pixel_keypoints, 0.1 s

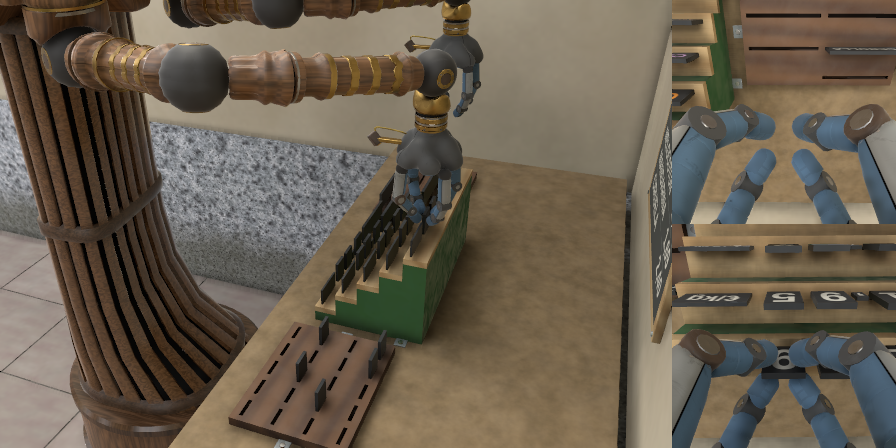R 178 -22 1311, 3 86 51, 92 -22 33, 22, tips 0 -21 178, 20 -1 177, 0 20 177, -20 0 178. L 285 -288 1634, 4 87 49, -40 -44 80, 28, tips 0 24 179, 24 0 179, 0 -24 179, -24 0 179. Base. Camera 880, -1 -86 -51

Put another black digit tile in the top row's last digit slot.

R592392496579479495600471497t500497500i504501501m501504500r497500501 L616252500608319502620330498t500500500i500500500m500500500r500500500 B500500500
